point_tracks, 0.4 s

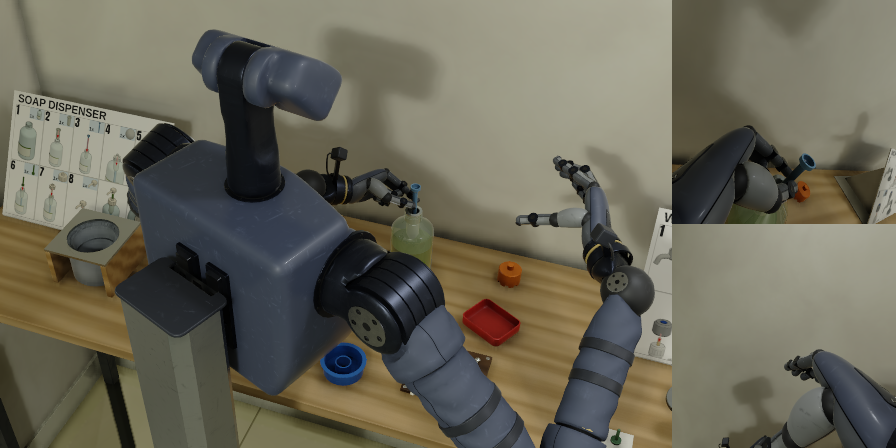R 324 -50 1394, -72 -29 63, 57 -77 29, 96, tips 15 -12 123, 21 106 124, 4 106 125, -13 107 122, -28 104 102. L 157 -48 1847, 87 49 -5, -37 58 -73, 0, tips 15 -35 124, 16 -55 126, 6 -45 63, -10 -43 56, -22 -42 51. Base. Camera 2201, -1 -77 -64
0: (611.5, 212.6, 1.318)
1: (522.7, 219.2, 1.377)
2: (559.9, 163.2, 1.411)
3: (0.015, -0.012, 0.123)
4: (0.021, 0.106, 0.124)
5: (0.004, 0.106, 0.125)
6: (-0.013, 0.107, 0.122)
7: (-0.028, 0.104, 0.102)
10: (360.1, 171.8, 1.853)
11: (409.0, 202.7, 1.839)
12: (411.9, 197.3, 1.854)
13: (0.015, -0.035, 0.124)
14: (0.016, -0.055, 0.126)
15: (0.006, -0.045, 0.063)
16: (-0.010, -0.043, 0.056)
17: (-0.022, -0.042, 0.051)
base: (0.000, 0.000, 0.000)

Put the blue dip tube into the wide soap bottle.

10: (359.8, 175.1, 1.859)
11: (408.5, 206.0, 1.846)
12: (411.5, 200.6, 1.860)
13: (0.017, -0.044, 0.122)
14: (0.017, -0.047, 0.122)
17: (-0.021, -0.041, 0.052)
